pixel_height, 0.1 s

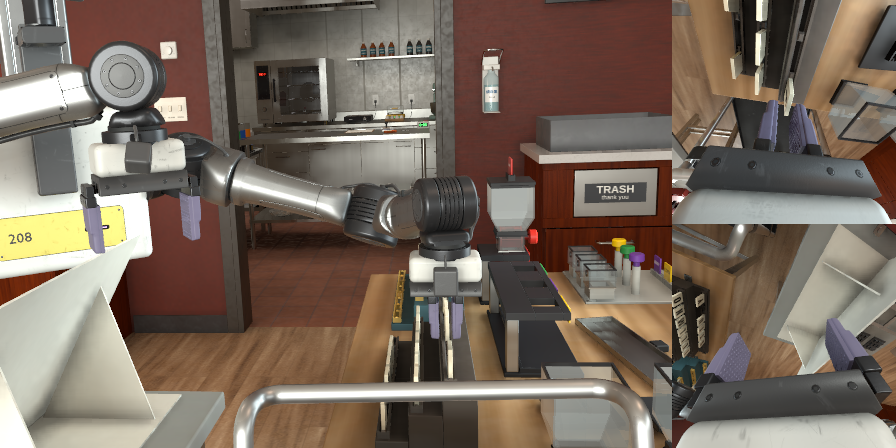R -223 151 760, 0 100 0, -89 0 -46, 94. L 137 332 913, -1 100 0, 99 1 -13, 18. Base. Camera 508, -1 19 98, 100 5 0

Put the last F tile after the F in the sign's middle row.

R144232357 L448329171500500500500 B500500500
